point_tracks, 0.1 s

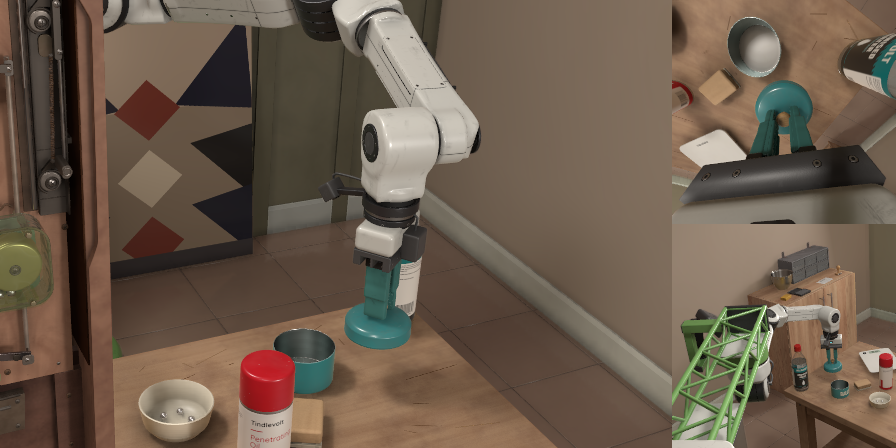R 56 100 1341, -7 89 45, 42 -39 82, 19. Camera 822, 7 -89 -45
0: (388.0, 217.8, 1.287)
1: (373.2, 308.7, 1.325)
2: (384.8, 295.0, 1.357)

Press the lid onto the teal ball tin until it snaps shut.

0: (351.6, 200.9, 1.281)
1: (340.7, 289.3, 1.327)
2: (347.2, 282.5, 1.343)
